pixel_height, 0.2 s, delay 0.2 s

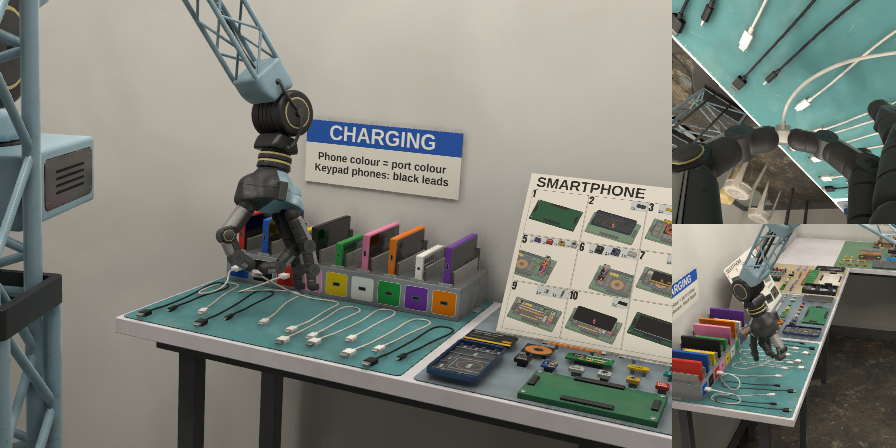R -116 404 1564, -11 95 -31, 90 22 37, 8, tips 0 -17 159, 30 95 176, 0 14 160, -30 95 176. Camera 495, 1 20 98, 100 -5 0

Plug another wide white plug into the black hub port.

R252263094521440511492t500521486i500500500m500469477r500500500
